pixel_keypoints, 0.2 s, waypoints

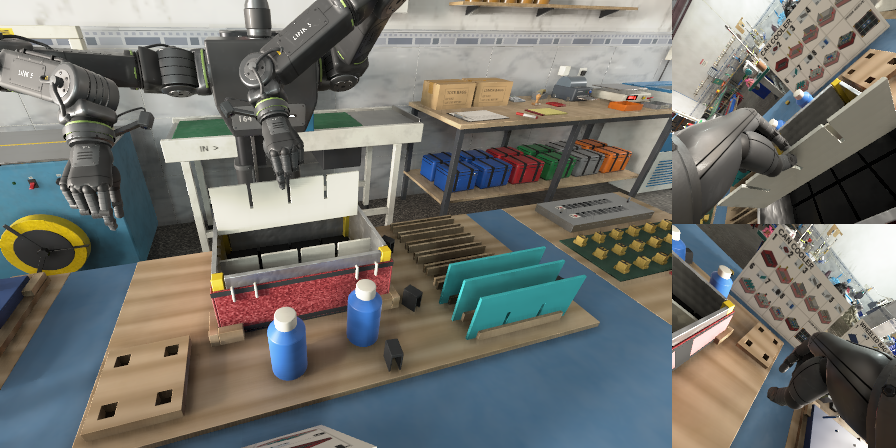R -359 -10 535, -2 85 53, 27 51 -81, 14, tips 13 21 105, 13 57 105, 5 36 62, -8 34 56, -18 33 50. L -102 -79 624, 8 87 48, -36 -42 83, 0, tips 14 -32 104, 15 -45 105, 5 -38 53, -8 -36 47, -17 -33 45. Base. Camera 482, 1 -85 -52

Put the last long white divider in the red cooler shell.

R252382500283481504277498496t500500500i500500500m500500501l500500500 L438396561447479555450485557t501490496i501511496m500500500r500500500l500499500 B501500499
